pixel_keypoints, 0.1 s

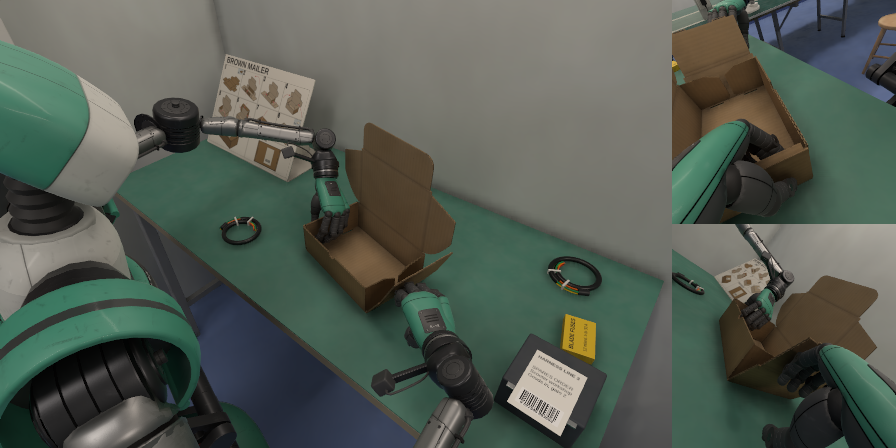R 126 172 738, -5 30 95, -15 -94 29, 46, tips 15 16 124, 21 77 125, 4 77 126, -13 78 122, -28 80 110. L -47 26 975, -31 84 45, -52 -55 66, 4, tips 16 -41 123, 22 -60 125, 5 -60 124, -13 -59 121, -27 -59 108. Base. Camera 668, -5 -77 -63

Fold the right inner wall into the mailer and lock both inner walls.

R585610503569644507559596499t500500500i500500500m500500500l500500500 L495450500478511498481518503t502473486i498517493m499506498r501504499l500500500 B500500500
